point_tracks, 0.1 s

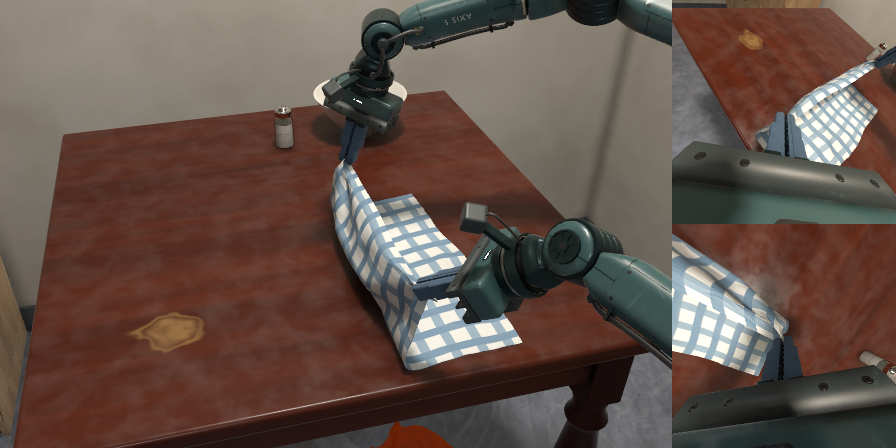R 21 -114 1143, -23 79 58, -85 -45 28, 3. L 110 78 850, -66 23 72, 51 -57 65, 2. Camera 664, -1 -83 -56
0: (366.2, 87.5, 1.074)
1: (353.7, 156.4, 1.140)
2: (341.6, 150.5, 1.146)
10: (507.9, 268.9, 0.763)
11: (429.4, 281.3, 0.857)
12: (421.6, 292.8, 0.842)

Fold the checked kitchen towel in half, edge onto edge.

0: (371.9, 94.7, 1.086)
1: (364.7, 163.5, 1.151)
2: (351.5, 158.2, 1.158)
10: (527.4, 274.0, 0.776)
11: (448.4, 288.7, 0.869)
12: (441.0, 301.2, 0.853)
